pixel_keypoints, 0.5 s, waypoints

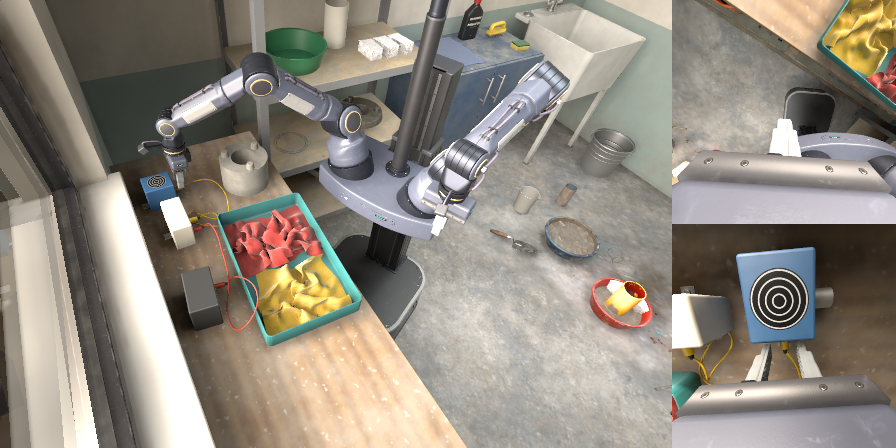R -522 -145 1374, -15 69 71, -50 -67 54, 35. L 252 13 1029, -8 66 75, -82 -48 33, 0. Base. Camera 1042, 8 -66 -75

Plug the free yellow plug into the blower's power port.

R350352457 L614455500596503500603509500 B500500500
